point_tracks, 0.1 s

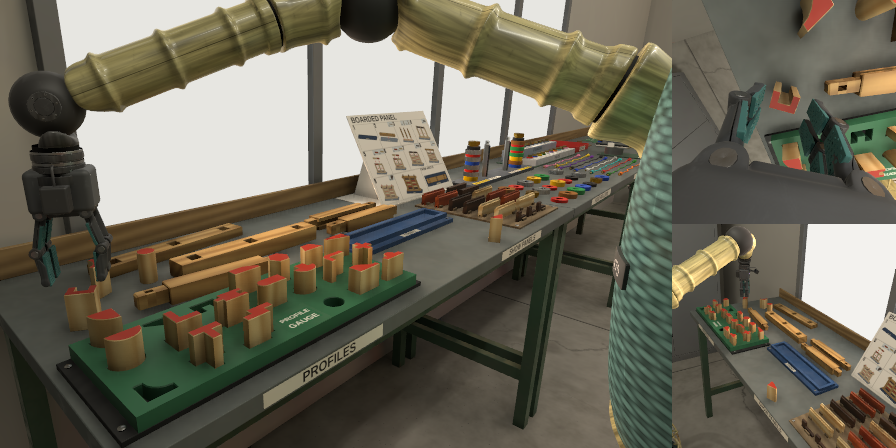R -381 63 675, -1 95 30, 96 -8 27, 56. Base. Camera 354, 1 -96 -29
0: (62.0, 186.1, 0.639)
1: (46.3, 268.7, 0.665)
2: (104.2, 263.4, 0.686)
base: (0.000, 0.000, 0.000)

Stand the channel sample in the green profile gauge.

0: (63.6, 195.4, 0.643)
1: (47.8, 277.2, 0.668)
2: (105.5, 271.5, 0.690)
